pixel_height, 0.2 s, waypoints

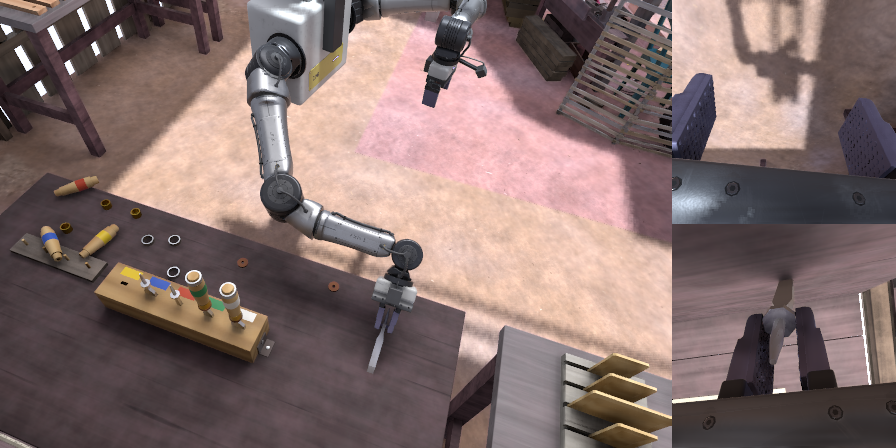R 171 922 424, -26 62 -74, 94 0 -33, 20. L 329 706 1040, 0 100 0, -50 0 -87, 94. Base. Camera 983, 5 79 61, 100 -6 0

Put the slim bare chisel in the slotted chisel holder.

R384323067497500501499 L435091276 B501500500
